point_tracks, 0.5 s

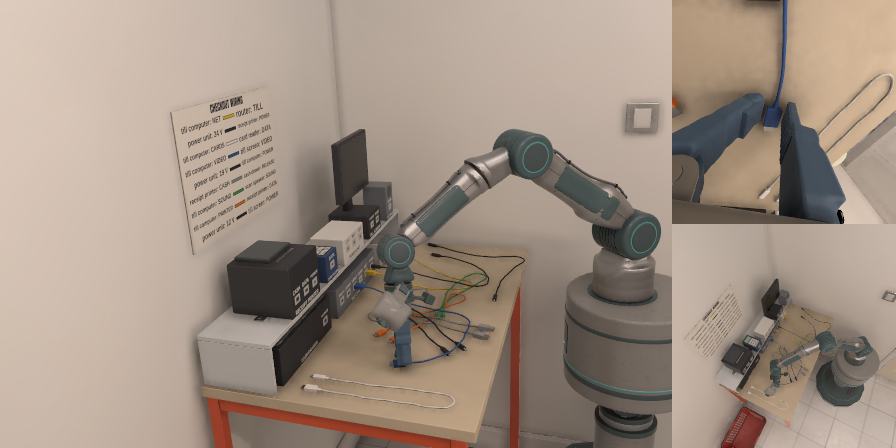R 155 307 1442, 9 99 7, 0 7 -100, 26. Base. Camera 1594, -8 -95 -31
0: (399.0, 306.2, 1.434)
1: (402.2, 355.2, 1.465)
2: (404.3, 361.0, 1.419)
base: (0.000, 0.000, 0.000)

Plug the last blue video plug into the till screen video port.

0: (399.7, 310.6, 1.438)
1: (402.6, 359.5, 1.469)
2: (405.0, 365.3, 1.423)
